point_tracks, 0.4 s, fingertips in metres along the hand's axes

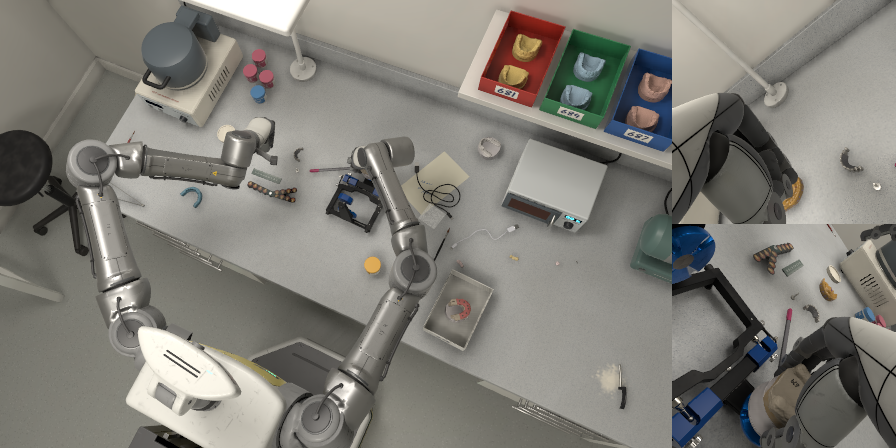R 103 -163 1666, 24 14 96, -94 -19 27, 51, tips 13 16 134, 25 82 136, 6 84 135, -11 78 131. L -193 -229 1615, 3 28 96, -25 93 -27, 0, tips 22 -48 87, 19 -52 134, 6 -47 80, -11 -43 71. Base. Camera 1599, -12 -30 -95
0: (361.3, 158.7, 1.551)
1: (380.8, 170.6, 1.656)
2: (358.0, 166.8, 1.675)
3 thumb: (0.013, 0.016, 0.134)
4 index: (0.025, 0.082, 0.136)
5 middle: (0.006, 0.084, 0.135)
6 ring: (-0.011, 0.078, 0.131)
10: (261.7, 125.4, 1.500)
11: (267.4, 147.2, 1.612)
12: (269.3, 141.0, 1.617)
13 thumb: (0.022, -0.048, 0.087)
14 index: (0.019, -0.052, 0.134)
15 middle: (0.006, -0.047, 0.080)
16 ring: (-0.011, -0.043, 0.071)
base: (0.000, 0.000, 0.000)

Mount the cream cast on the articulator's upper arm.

0: (361.8, 158.9, 1.549)
1: (378.9, 170.4, 1.657)
2: (360.7, 167.3, 1.672)
3 thumb: (0.015, 0.059, 0.120)
4 index: (0.023, 0.057, 0.129)
5 middle: (0.007, 0.070, 0.132)
6 ring: (-0.011, 0.072, 0.130)
10: (261.6, 125.4, 1.500)
11: (267.3, 147.2, 1.612)
12: (269.3, 141.1, 1.617)
13 thumb: (0.023, -0.048, 0.086)
